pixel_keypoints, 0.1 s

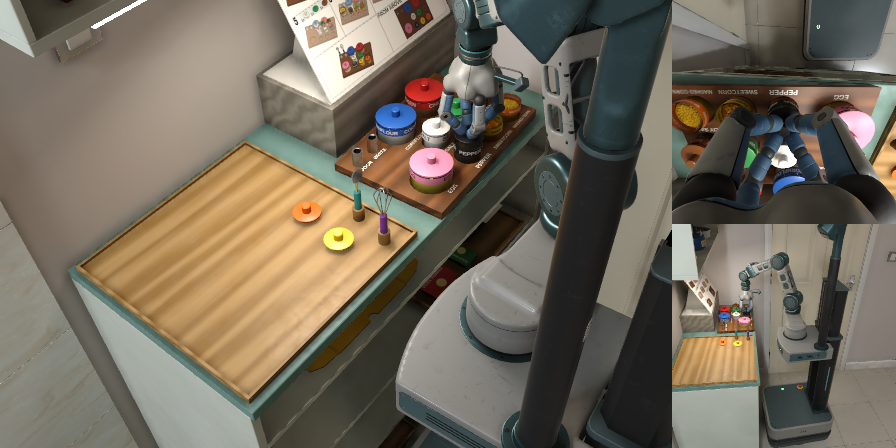R 264 -193 1450, 7 70 71, -99 14 -4, 12, tips 0 -15 156, 16 0 156, 0 15 156, -15 0 156. Base. Camera 1838, -7 -69 -72

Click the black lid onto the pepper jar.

R635282505637357504626359505t500513493i479500487m501478487r522500486 B500500500
